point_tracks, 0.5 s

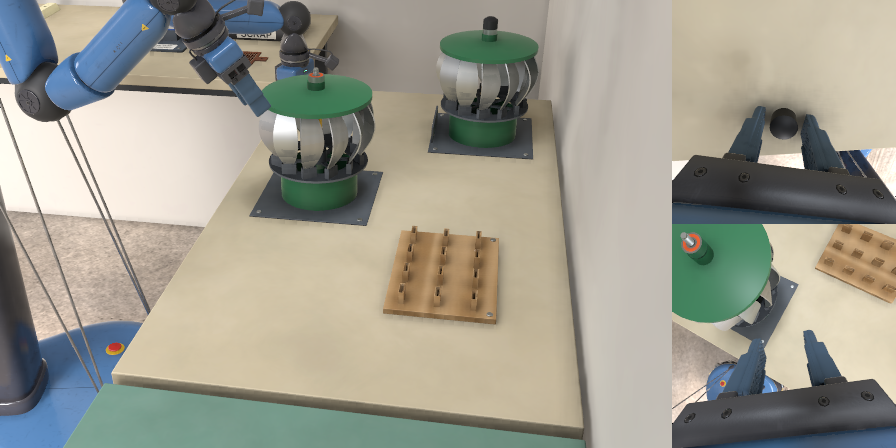R -133 -200 1341, 46 63 62, 45 44 -78, 46. L -90 -256 1928, 1 87 50, -44 45 -78, 44. Base. Camera 750, -1 -87 -50
0: (211.3, 42.1, 1.266)
1: (244.9, 92.8, 1.366)
2: (260.3, 105.9, 1.315)
10: (294.4, 63.1, 1.868)
11: (289.8, 117.7, 1.903)
12: (302.8, 108.1, 1.953)
base: (0.000, 0.000, 0.000)

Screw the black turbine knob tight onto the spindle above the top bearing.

0: (211.4, 42.2, 1.266)
1: (244.9, 92.8, 1.366)
2: (260.3, 105.9, 1.315)
10: (294.4, 62.9, 1.869)
11: (294.4, 114.2, 1.921)
12: (298.4, 111.2, 1.936)
